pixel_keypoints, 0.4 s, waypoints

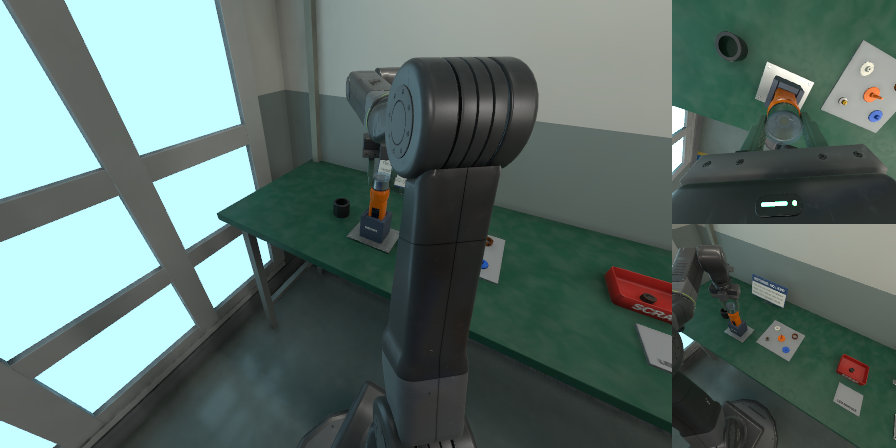R 122 -116 683, 0 80 61, 100 4 -6, 47. Base. Camera 512, 0 -80 -60

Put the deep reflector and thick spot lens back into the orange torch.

R549368500530434501558435499 B500500500
